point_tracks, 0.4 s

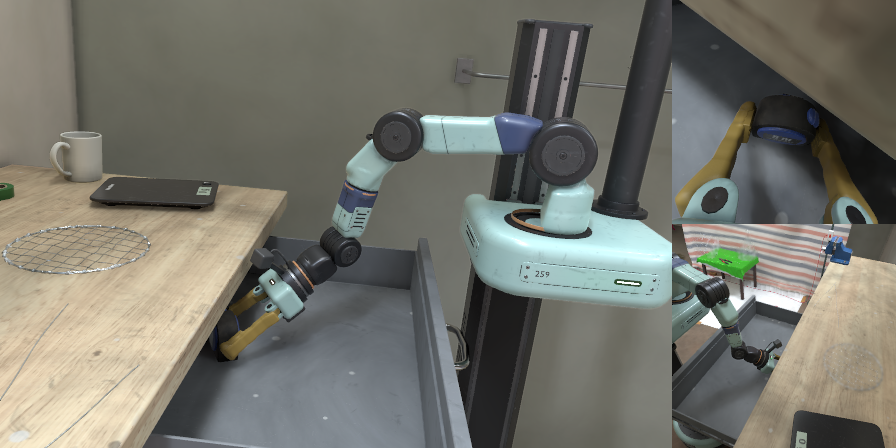R -169 170 888, -79 60 -15, -40 -31 87, 67. Camera 473, 8 -95 -30
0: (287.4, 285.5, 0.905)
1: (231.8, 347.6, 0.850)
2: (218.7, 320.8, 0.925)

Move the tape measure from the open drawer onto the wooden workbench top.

0: (315.7, 275.9, 0.898)
1: (261.4, 337.1, 0.846)
2: (247.1, 314.0, 0.913)
